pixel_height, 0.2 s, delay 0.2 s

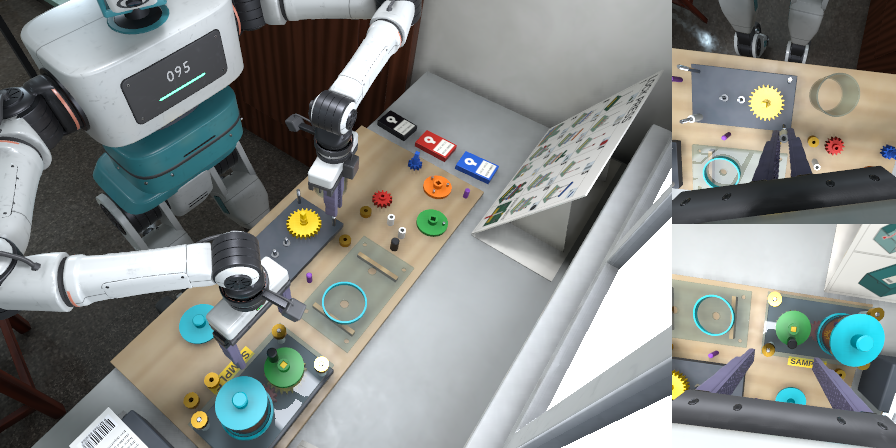R -127 803 318, 1 100 0, -62 0 -79, 106. L -3 812 604, 0 100 0, 40 0 92, 14. Base. Camera 909, 0 82 57, 100 0 0

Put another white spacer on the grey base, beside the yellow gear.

R261334105 L333207090500500500486
